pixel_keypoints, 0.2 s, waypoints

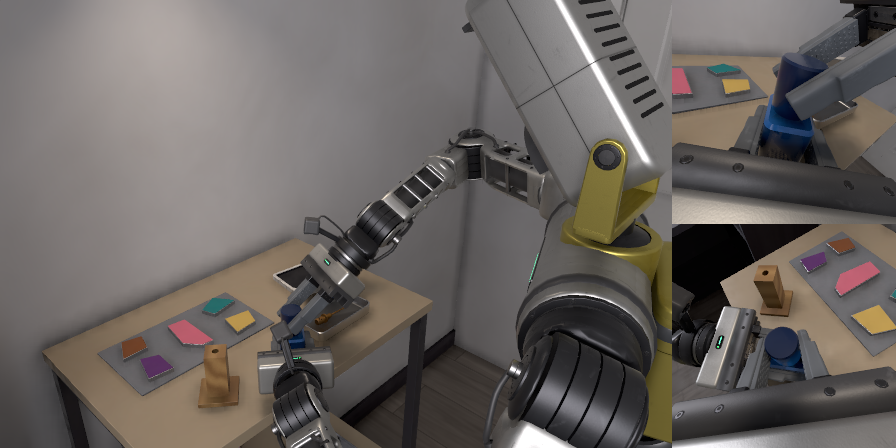R -72 152 919, -68 73 -2, -44 -39 81, 32. L -74 193 954, -13 -27 95, 99 -5 12, 40. Base. Camera 627, 0 -90 -43

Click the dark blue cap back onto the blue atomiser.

R505569507459660512450639503 L460728500470669499440674501
